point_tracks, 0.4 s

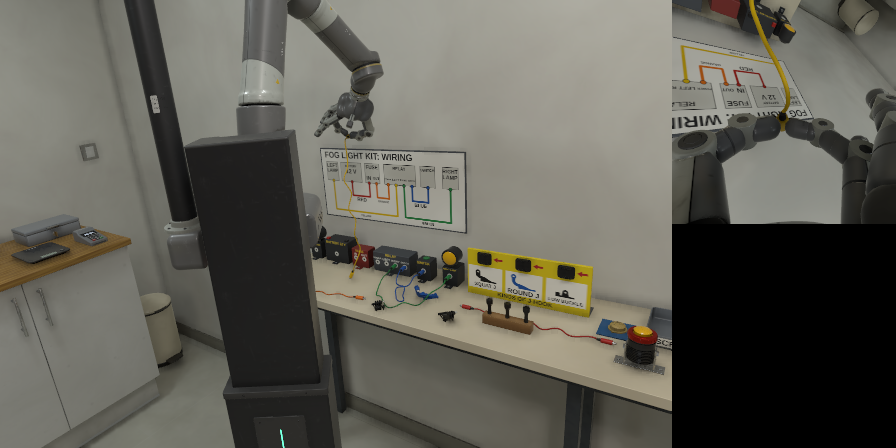R 40 -294 1576, -16 53 83, -94 -33 3, 4, tips 0 -16 159, 30 95 176, 0 11 161, -30 95 176. Base. Camera 733, -10 -94 -31
0: (354.2, 107.7, 1.476)
1: (350.5, 135.4, 1.576)
2: (343.7, 133.0, 1.576)
3: (0.000, -0.016, 0.159)
4: (0.030, 0.095, 0.176)
5: (0.000, 0.011, 0.161)
6: (-0.030, 0.095, 0.176)
base: (0.000, 0.000, 0.000)

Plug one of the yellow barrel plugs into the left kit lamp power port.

0: (346.4, 131.2, 1.522)
1: (344.2, 156.3, 1.623)
2: (338.8, 154.2, 1.625)
3: (0.000, 0.001, 0.147)
4: (0.030, 0.096, 0.176)
5: (0.000, -0.014, 0.144)
6: (-0.030, 0.094, 0.176)
